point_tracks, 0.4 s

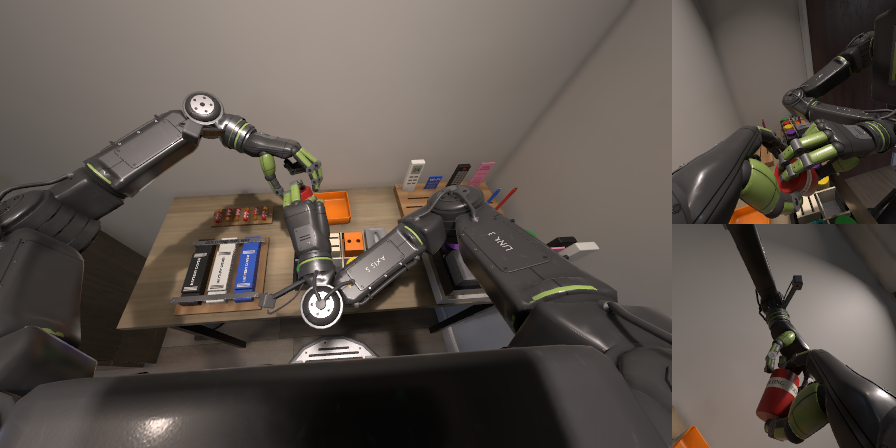R -66 -41 488, 3 -48 88, -35 -83 -44, 61, tips 15 9 125, 23 84 125, 6 85 125, -10 43 56, -22 42 51. L -78 -72 477, 38 82 43, -93 32 21, 56, tips 15 -11 125, 24 -83 126, 7 -82 125, -10 -40 66, -22 -39 60. Base. Head -3 56. Camera 620, 0 -56 -83
0: (294.1, 232.4, 0.383)
1: (311.9, 219.7, 0.506)
2: (296.6, 187.5, 0.470)
3: (0.015, 0.009, 0.125)
4: (0.023, 0.084, 0.125)
5: (0.006, 0.085, 0.125)
6: (-0.010, 0.043, 0.056)
7: (-0.022, 0.042, 0.051)
10: (270.4, 133.3, 0.426)
11: (282.8, 195.3, 0.485)
12: (314.7, 182.8, 0.470)
13: (0.015, -0.011, 0.125)
14: (0.024, -0.083, 0.126)
15: (0.007, -0.082, 0.125)
16: (-0.010, -0.040, 0.066)
17: (-0.022, -0.039, 0.060)
base: (0.000, 0.000, 0.000)
head: (-0.060, 0.973)

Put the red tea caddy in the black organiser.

0: (294.1, 232.4, 0.383)
1: (310.6, 216.9, 0.502)
2: (298.1, 190.6, 0.474)
3: (0.015, 0.027, 0.123)
4: (0.023, 0.074, 0.125)
5: (0.006, 0.077, 0.124)
6: (-0.010, 0.042, 0.056)
10: (270.3, 133.2, 0.426)
11: (284.5, 194.6, 0.484)
12: (312.9, 183.5, 0.470)
13: (0.015, -0.012, 0.125)
14: (0.024, -0.075, 0.126)
15: (0.007, -0.074, 0.125)
16: (-0.010, -0.040, 0.065)
17: (-0.022, -0.039, 0.059)
head: (-0.060, 0.971)
